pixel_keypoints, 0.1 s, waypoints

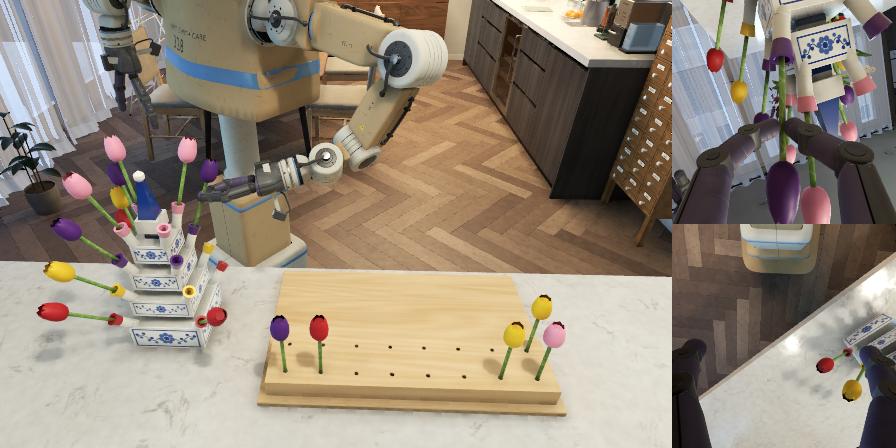R -439 -244 1004, 0 82 58, 73 39 -56, 126, tips 0 -74 146, 0 74 147. L -245 -54 858, -96 26 -8, 17 35 -92, 1, tips 0 8 146, 0 -10 147. Base. Camera 714, 0 -82 -57

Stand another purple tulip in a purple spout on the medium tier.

R287251500287322500318348500 L431438502369463505370460499t500494497i500508496 B500500500
